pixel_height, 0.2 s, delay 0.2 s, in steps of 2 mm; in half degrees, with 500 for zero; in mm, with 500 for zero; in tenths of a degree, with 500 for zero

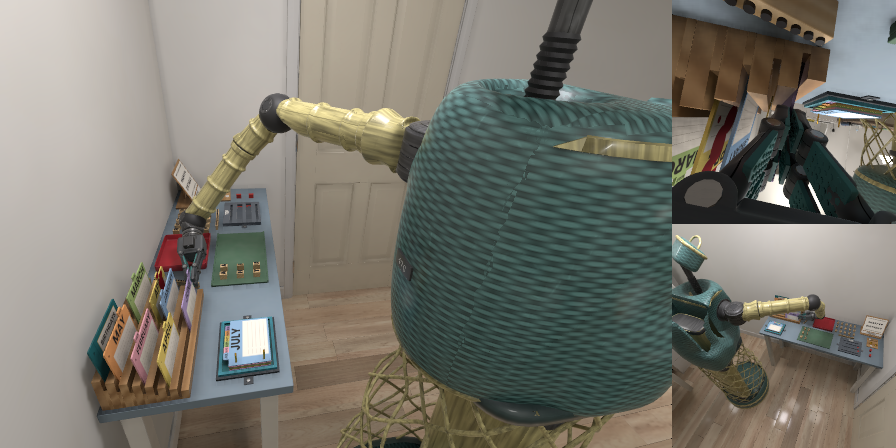R -387 712 842, 25 37 -89, 97 -11 23, 3. Base. Camera 1596, 4 50 87, 100 -8 0

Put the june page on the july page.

R189274449500500500497 B500500500
